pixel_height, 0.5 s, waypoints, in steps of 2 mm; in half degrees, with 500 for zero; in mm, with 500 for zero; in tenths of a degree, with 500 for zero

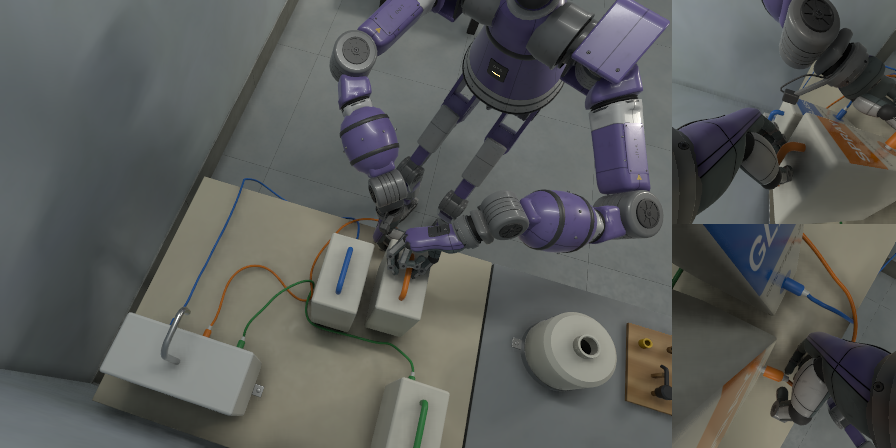R 231 1016 380, 72 57 -40, -56 81 15, 12, tips 18 28 106, 17 66 108, 6 44 74, -10 40 66. L 192 846 279, -26 83 -49, 95 14 -27, 22, tips 13 -32 122, 22 -68 124, 6 -70 125, -10 -41 64. Base. Camera 1840, 5 91 41, 100 -5 0

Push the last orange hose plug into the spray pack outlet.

R403253411500500500492t500505500i501493500m500500500r500500500 L406273489501500496478t508460479i499524492m499526489r500500497 B500500500
